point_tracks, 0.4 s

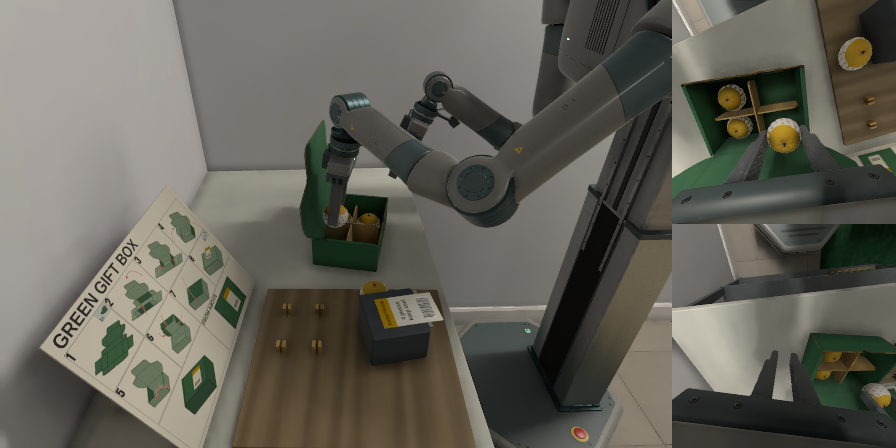R 168 -151 1240, -38 81 45, -20 40 -89, 22. L 0 -26 1042, -11 81 58, -20 55 -81, 58. Base. Camera 689, -1 -83 -56
0: (412.4, 133.4, 1.186)
1: (393.8, 168.7, 1.258)
2: (392.7, 173.0, 1.221)
10: (341.0, 168.8, 0.973)
11: (331.7, 221.1, 1.011)
12: (338.1, 204.1, 1.074)
base: (0.000, 0.000, 0.000)

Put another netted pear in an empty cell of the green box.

0: (412.5, 133.4, 1.185)
1: (393.9, 168.7, 1.258)
2: (392.7, 173.0, 1.221)
10: (339.2, 194.6, 1.025)
11: (330.2, 243.1, 1.064)
12: (336.4, 225.9, 1.126)
